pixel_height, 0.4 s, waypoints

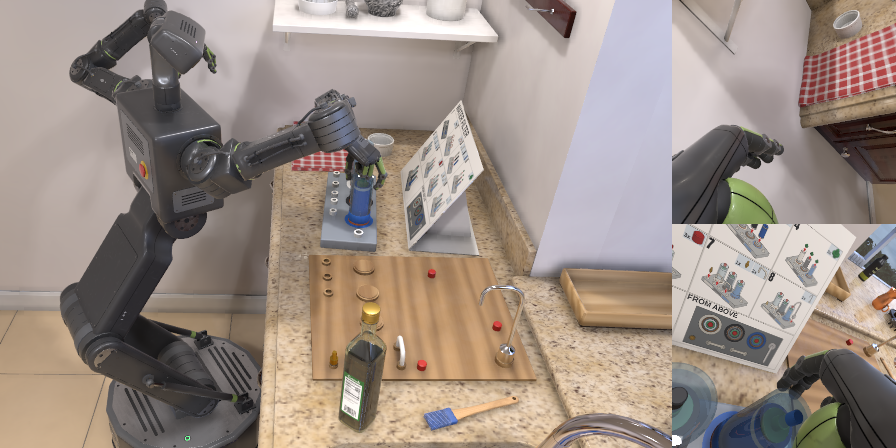R 130 862 1460, 0 100 0, 92 1 -40, 66, tips 14 7 125, 24 87 126, 6 87 125, -10 41 64, -22 40 56. L -388 772 1908, 1 100 -1, -83 0 -55, 96, tips 15 12 123, 21 -106 124, 4 -106 125, -13 -107 122, -28 -104 102. Base. Camera 1022, 4 57 82, 100 -7 0

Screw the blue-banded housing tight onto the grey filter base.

R362179158500405500499t499499500i500500500m499500501r500500501l500500503 L195071250 B500500500
